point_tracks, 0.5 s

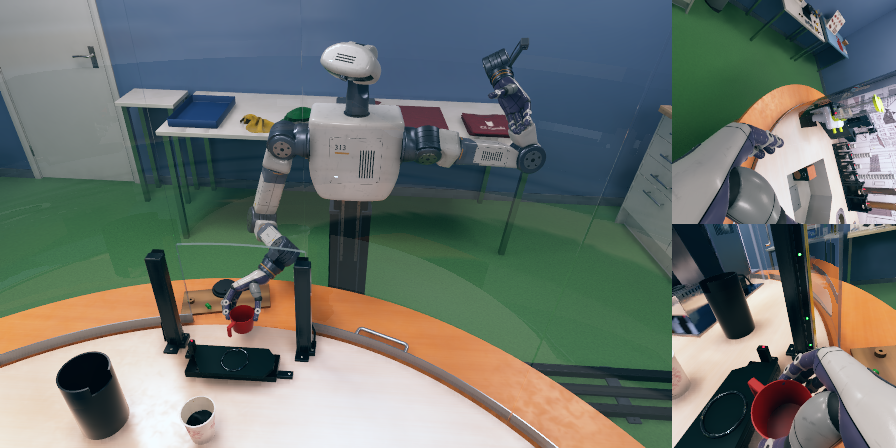R -269 261 1260, -6 97 -23, -100 -6 0, 61, tips 15 7 125, 21 83 125, 4 84 125, -13 80 122, -28 81 109. L 459 -302 1173, -53 56 -64, -75 -66 4, 96, tips 15 12 123, 21 -106 124, 4 -106 125, -13 -107 122, -28 -104 102. Base. Camera 1823, 2 -83 -56
0: (245.0, 272.7, 1.288)
1: (254.9, 315.6, 1.260)
2: (226.3, 313.9, 1.260)
3: (0.015, 0.007, 0.125)
4: (0.021, 0.083, 0.125)
5: (0.004, 0.084, 0.125)
6: (-0.013, 0.080, 0.122)
7: (-0.028, 0.081, 0.109)
10: (520.1, 92.0, 1.249)
11: (491.5, 94.7, 1.175)
12: (524.8, 123.3, 1.171)
13: (0.015, 0.012, 0.123)
14: (0.021, -0.106, 0.124)
15: (0.004, -0.106, 0.125)
16: (-0.013, -0.107, 0.122)
17: (-0.028, -0.104, 0.102)
base: (0.000, 0.000, 0.000)

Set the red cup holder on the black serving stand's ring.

0: (229.0, 298.8, 1.193)
1: (245.4, 342.7, 1.176)
2: (219.5, 346.3, 1.162)
3: (0.014, 0.021, 0.124)
4: (0.021, 0.075, 0.125)
5: (0.004, 0.081, 0.125)
6: (-0.012, 0.078, 0.122)
7: (-0.028, 0.080, 0.109)
10: (520.0, 91.9, 1.250)
11: (491.4, 94.6, 1.175)
12: (524.8, 123.2, 1.171)
